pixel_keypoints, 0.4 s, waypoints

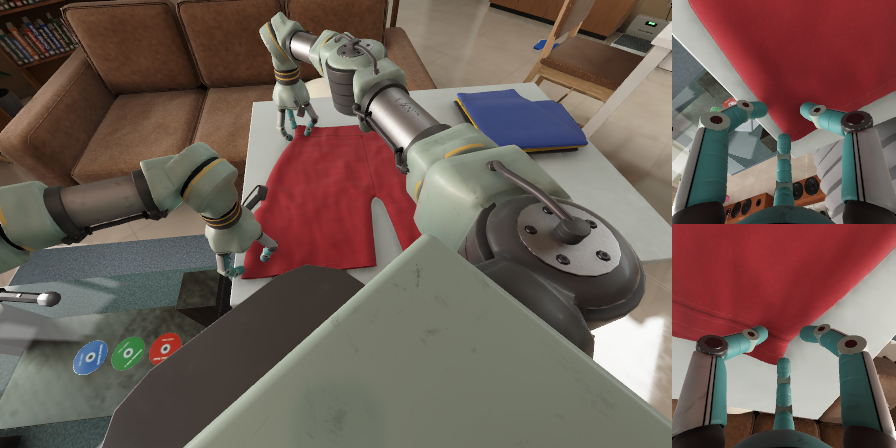R -114 -272 786, 2 56 83, -99 -11 9, 43, tips 0 -30 147, 26 15 146, -26 15 146. L -182 69 567, 1 56 83, 100 -3 1, 44, tips 0 30 146, 26 -15 146, -26 -15 147. Base. Head -41 56. Camera 531, -1 -56 -83

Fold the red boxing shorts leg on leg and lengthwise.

R455309518473368515450365516t500500500i500500500m500500500 L396504515430550513398551513t500500500i500501500m500500500 B500500500
